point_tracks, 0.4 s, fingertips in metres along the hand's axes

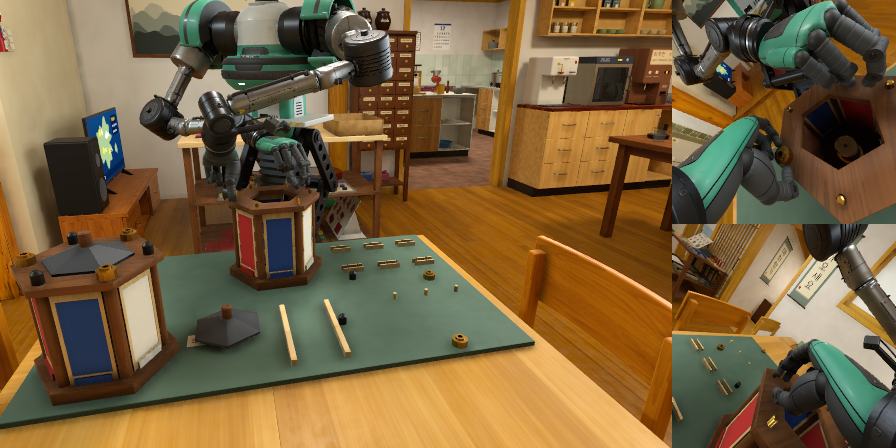R -85 -98 1020, 35 94 -4, 60 -26 -76, 15, tips 15 32 123, 24 62 125, 6 62 125, -10 40 66, -21 39 60. L -226 -54 965, 1 94 33, 23 32 -92, 19, tips 17 -23 106, 17 -71 108, 6 -44 69, -10 -40 61, -21 -39 55. Base. Camera 468, 0 -94 -34
0: (280.9, 133.2, 1.025)
1: (294.6, 183.4, 1.033)
2: (302.7, 178.5, 1.007)
3 thumb: (0.015, 0.032, 0.123)
4 index: (0.024, 0.062, 0.125)
5 middle: (0.006, 0.062, 0.125)
6 ring: (-0.010, 0.040, 0.066)
7 little: (-0.021, 0.039, 0.060)
10: (227.3, 143.9, 0.925)
11: (232.3, 201.0, 0.947)
12: (232.0, 196.2, 0.983)
13 thumb: (0.017, -0.023, 0.106)
14 index: (0.017, -0.071, 0.108)
15 middle: (0.006, -0.044, 0.069)
16 ring: (-0.010, -0.040, 0.061)
17 little: (-0.021, -0.039, 0.055)
base: (0.000, 0.000, 0.000)

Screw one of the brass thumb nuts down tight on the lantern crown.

0: (280.6, 136.2, 1.027)
1: (292.1, 187.5, 1.042)
2: (303.8, 180.7, 1.003)
3 thumb: (0.014, 0.016, 0.126)
4 index: (0.024, 0.062, 0.126)
6 ring: (-0.010, 0.041, 0.066)
10: (228.5, 143.9, 0.923)
11: (240.5, 199.8, 0.954)
12: (226.0, 197.7, 0.970)
14 index: (0.017, -0.070, 0.108)
15 middle: (0.006, -0.044, 0.074)
16 ring: (-0.010, -0.040, 0.064)
17 little: (-0.021, -0.039, 0.058)
